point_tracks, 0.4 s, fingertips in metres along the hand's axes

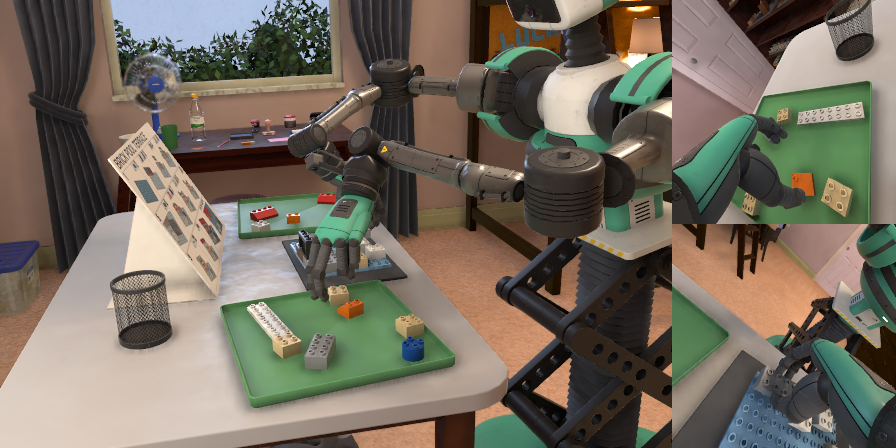R 49 2 1343, 5 95 31, 96 -13 24, 25, tips 15 26 124, 24 66 126, 6 67 125, -10 42 56, -22 41 51. L -1 91 996, 4 95 30, 52 -28 81, 76, tips 15 -1 124, 24 -92 125, 7 -92 125, -10 -40 65, -21 -39 59. Base. Camera 459, -4 -95 -30
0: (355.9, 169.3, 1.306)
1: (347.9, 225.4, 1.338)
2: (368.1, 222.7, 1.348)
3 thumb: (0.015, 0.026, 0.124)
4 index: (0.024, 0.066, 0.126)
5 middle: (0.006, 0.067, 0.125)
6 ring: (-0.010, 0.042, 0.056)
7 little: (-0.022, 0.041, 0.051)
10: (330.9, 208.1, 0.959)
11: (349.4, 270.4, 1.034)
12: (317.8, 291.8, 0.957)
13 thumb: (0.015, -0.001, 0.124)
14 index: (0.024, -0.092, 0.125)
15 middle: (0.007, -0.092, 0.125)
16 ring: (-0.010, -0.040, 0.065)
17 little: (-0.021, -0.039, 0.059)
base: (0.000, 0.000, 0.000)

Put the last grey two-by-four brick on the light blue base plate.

0: (355.7, 169.4, 1.306)
1: (351.0, 225.1, 1.340)
2: (364.7, 223.3, 1.347)
3 thumb: (0.020, 0.064, 0.107)
4 index: (0.020, 0.043, 0.117)
5 middle: (0.005, 0.048, 0.116)
6 ring: (-0.011, 0.043, 0.056)
7 little: (-0.021, 0.041, 0.051)
10: (317.3, 234.2, 0.859)
11: (331.1, 300.3, 0.939)
12: (311.7, 329.3, 0.851)
15 middle: (0.006, -0.092, 0.125)
